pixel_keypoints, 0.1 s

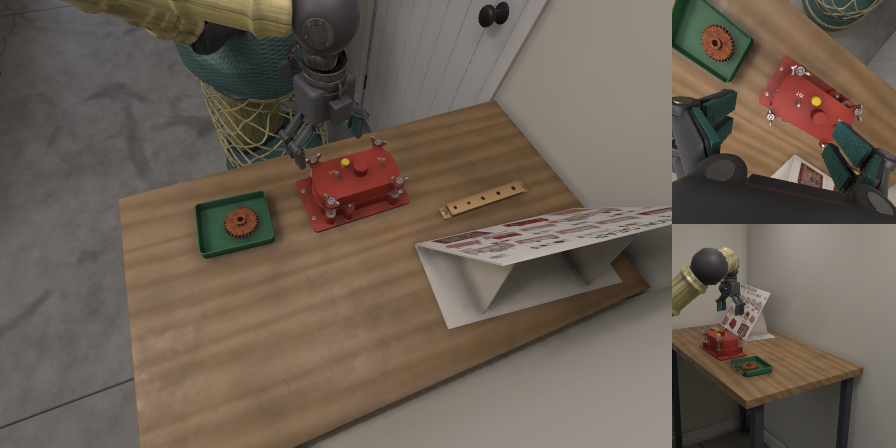R -21 -147 594, -3 46 89, 80 -51 30, 112. Base. Camera 672, 4 -46 -88

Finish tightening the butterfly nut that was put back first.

done
